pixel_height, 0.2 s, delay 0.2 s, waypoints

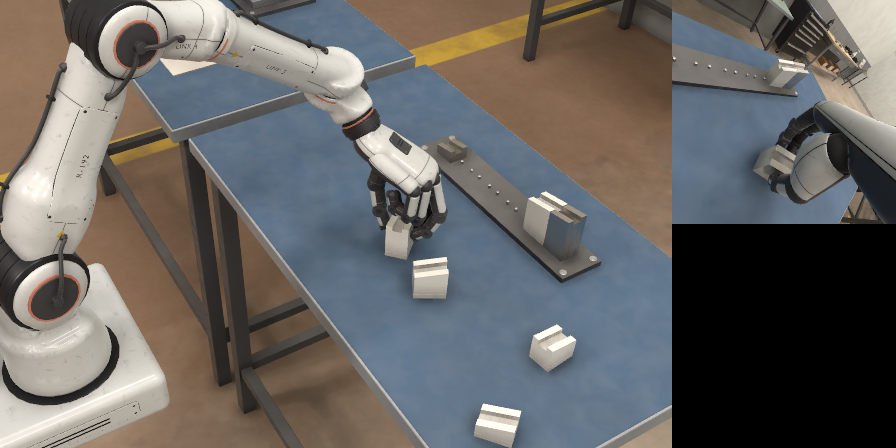R 114 996 1143, -5 99 -13, 95 1 -32, 36, tips 21 37 176, 34 94 178, 9 94 178, -14 57 93, -30 55 84. Base. Camera 1050, 0 66 75, 100 0 0

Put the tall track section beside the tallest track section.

R402218065500499499484t503532491i498483496m500485494r500500493l501502495 B500500500
